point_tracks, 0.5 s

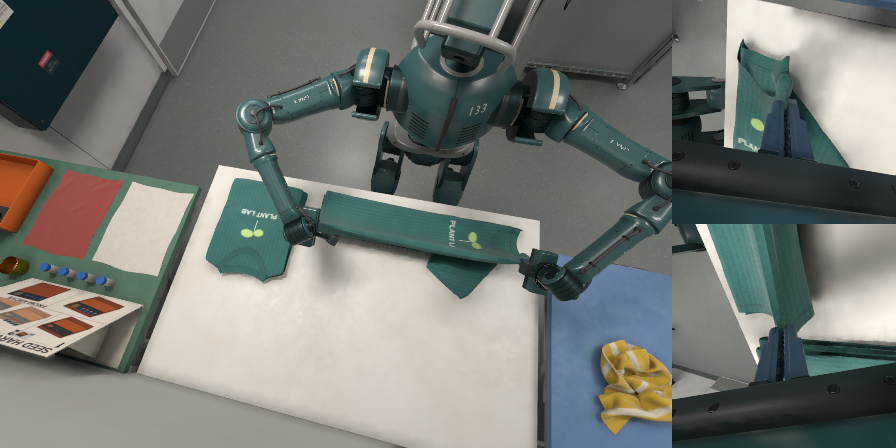R -65 -3 1036, 16 -10 98, -18 97 13, 4. L 553 115 950, 16 -11 98, -18 97 14, 3. Base. Camera 1886, -6 -35 -93
0: (305.4, 226.3, 0.918)
1: (315.4, 218.4, 1.034)
2: (314.1, 225.6, 1.037)
10: (543.1, 273.0, 0.833)
11: (522.8, 266.0, 0.952)
12: (524.9, 258.5, 0.949)
base: (0.000, 0.000, 0.000)

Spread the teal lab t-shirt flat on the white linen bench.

0: (303.6, 238.9, 0.931)
1: (313.7, 229.8, 1.047)
2: (312.6, 236.2, 1.050)
10: (538.0, 286.2, 0.846)
11: (518.7, 276.8, 0.965)
12: (520.5, 270.2, 0.962)
